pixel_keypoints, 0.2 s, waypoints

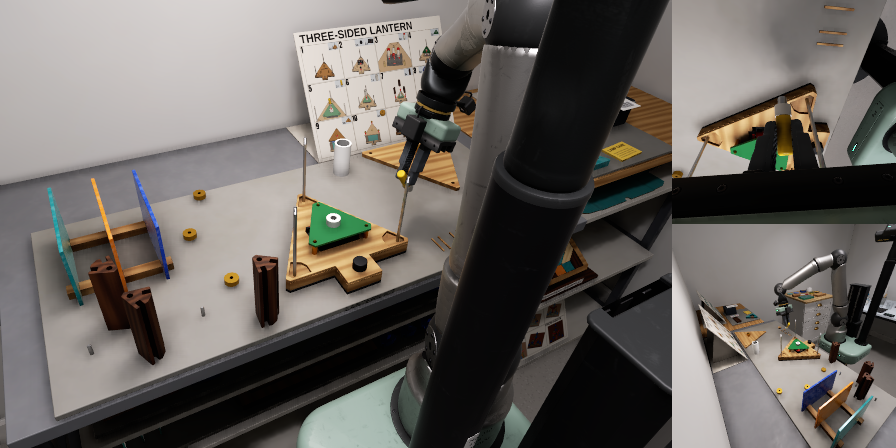R 131 -89 929, -29 84 46, 62 53 -58, 14. Base. Camera 660, 6 -77 -63

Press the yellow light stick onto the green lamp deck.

R575338500537423475547434479 B500499500
